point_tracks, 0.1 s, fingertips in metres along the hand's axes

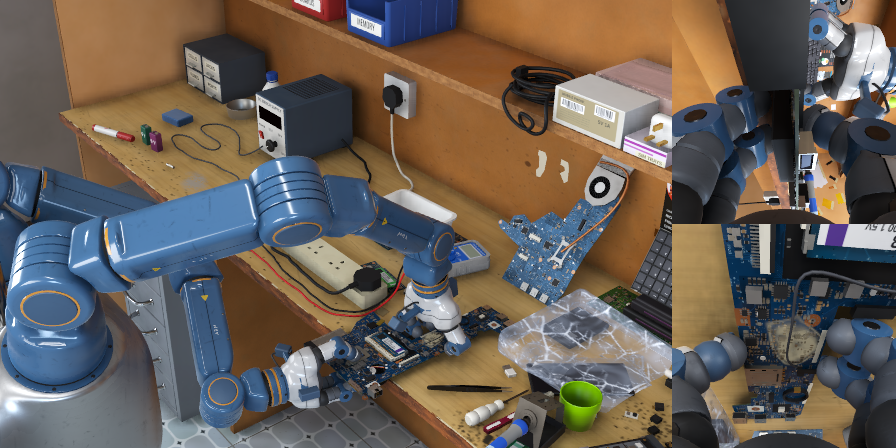R 170 190 1611, 15 77 62, -59 -43 68, 47, tips 0 -35 108, 15 35 110, -15 34 110. L 23 234 1574, 93 -20 30, -2 -86 -51, 15, tips 0 22 115, 16 -18 119, -15 -15 118. Camera 1800, -2 -86 -50
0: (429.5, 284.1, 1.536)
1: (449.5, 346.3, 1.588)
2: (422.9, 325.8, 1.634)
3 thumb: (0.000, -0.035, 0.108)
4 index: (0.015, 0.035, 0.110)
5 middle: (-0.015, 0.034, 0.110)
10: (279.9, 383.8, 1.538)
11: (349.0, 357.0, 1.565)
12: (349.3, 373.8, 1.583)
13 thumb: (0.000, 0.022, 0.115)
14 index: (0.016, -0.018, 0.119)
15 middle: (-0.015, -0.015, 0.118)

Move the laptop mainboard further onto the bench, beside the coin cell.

0: (429.7, 285.0, 1.536)
1: (448.9, 346.7, 1.590)
2: (423.6, 327.1, 1.633)
3 thumb: (0.000, -0.034, 0.108)
4 index: (0.015, 0.032, 0.109)
5 middle: (-0.015, 0.032, 0.109)
10: (279.9, 384.0, 1.538)
11: (349.0, 350.3, 1.558)
12: (349.4, 380.8, 1.591)
13 thumb: (0.000, 0.037, 0.116)
14 index: (0.015, -0.034, 0.118)
15 middle: (-0.015, -0.033, 0.118)
